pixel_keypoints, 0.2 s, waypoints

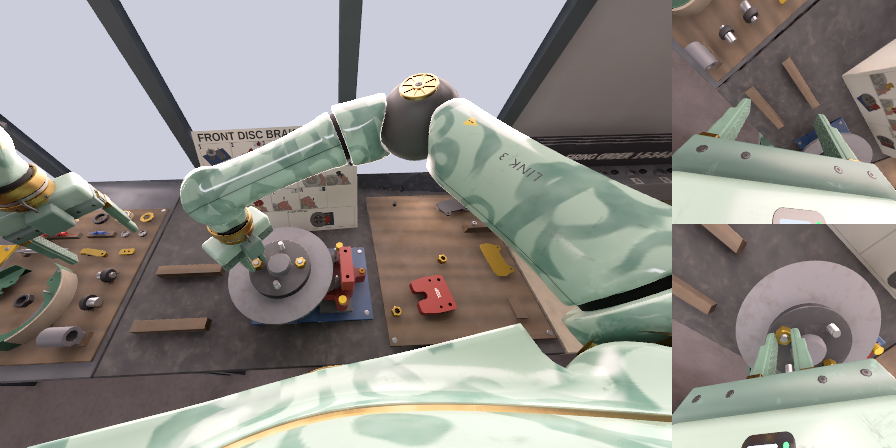R -176 81 488, -1 59 81, 59 -65 48, 20. L -438 31 417, 0 59 81, 72 -56 41, 89. Base. Head -12 54. Camera 576, 0 -59 -81

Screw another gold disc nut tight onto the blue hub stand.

R399507497415557511424552482 L196458500
